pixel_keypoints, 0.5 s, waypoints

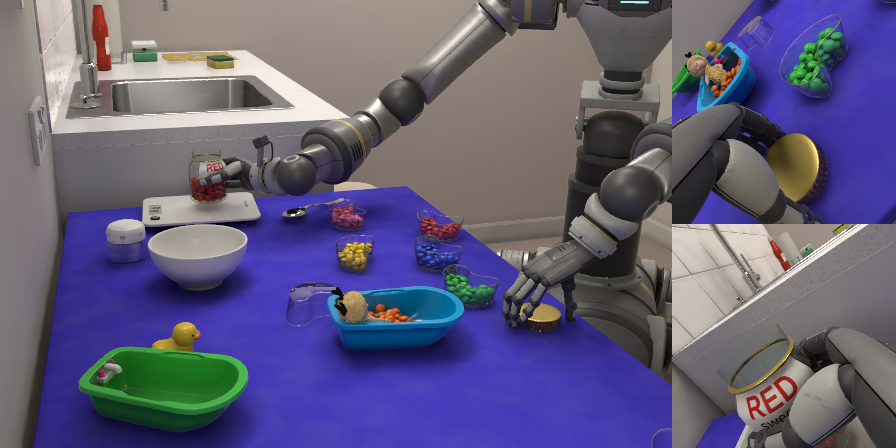R -255 -92 1442, -97 24 -1, -10 -37 92, 61, tips 13 3 104, 17 78 106, 3 75 106, -10 77 102, -23 76 91. L 286 126 1039, -1 94 33, 99 -3 10, 73, tips 12 2 105, 18 -83 106, 3 -84 105, -10 -83 102, -22 -81 89. Camera 473, 1 -94 -33

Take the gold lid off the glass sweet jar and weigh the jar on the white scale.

R428417504367448508369431499t501537493i500485501m500486498r500495500l501498501 L715471486740593487672596487t500502500i500500500m500502500r499499500l499497499
